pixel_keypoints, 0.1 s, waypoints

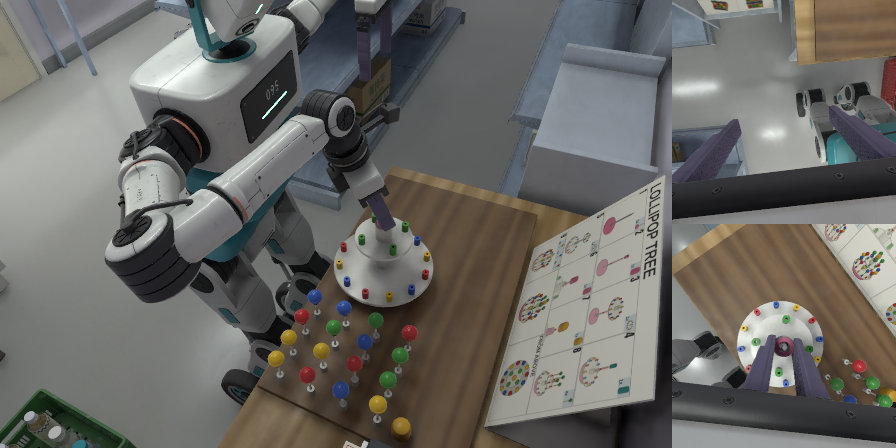R 86 -13 866, 38 55 75, 32 68 -66, 24. L 94 -384 1128, 6 68 73, -40 69 -61, 128. Base. Camera 823, -6 -68 -73

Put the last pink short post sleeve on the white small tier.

R524426500540471506553505493 L538179499 B500500500
